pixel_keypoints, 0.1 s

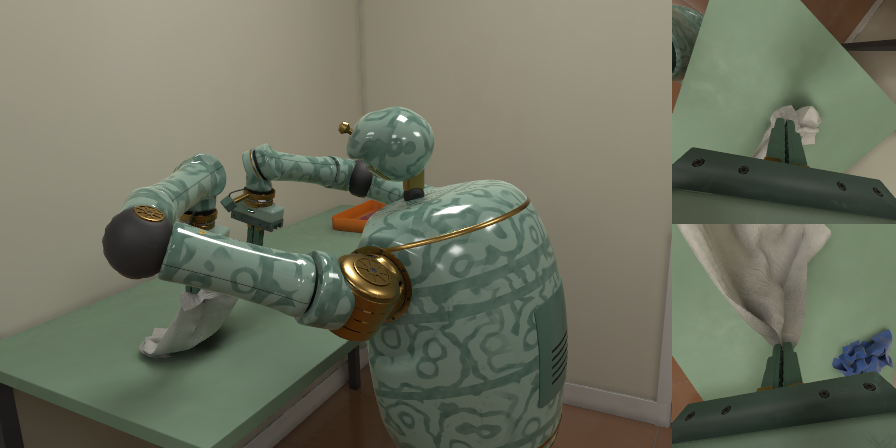R -187 64 1364, -13 92 36, -86 -29 42, 2. L -266 115 1115, -13 93 34, -97 -19 14, 2. Base. Camera 548, -5 -97 -24

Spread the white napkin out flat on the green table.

R424446500420520504415517501 L356480506347565509354569509 B500500500
